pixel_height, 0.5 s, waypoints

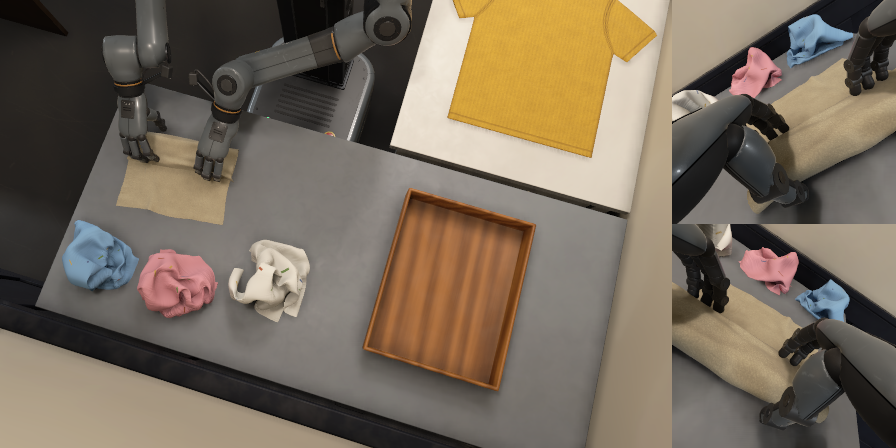R -438 1144 440, 13 98 -15, -21 -12 -97, 67, tips 17 5 124, 27 88 125, 6 88 125, -16 87 121. L -303 1143 401, -20 98 -8, 27 14 95, 69, tips 17 -3 123, 27 -88 125, 6 -89 124, -16 -89 121. Base. Camera 1165, 0 98 20, 100 0 0

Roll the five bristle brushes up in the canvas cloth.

R155141024498500501495t500502500i500499500m500499500r500499500 L209155029493500502482t500488500i500508500m500506500r500509500 B500500500
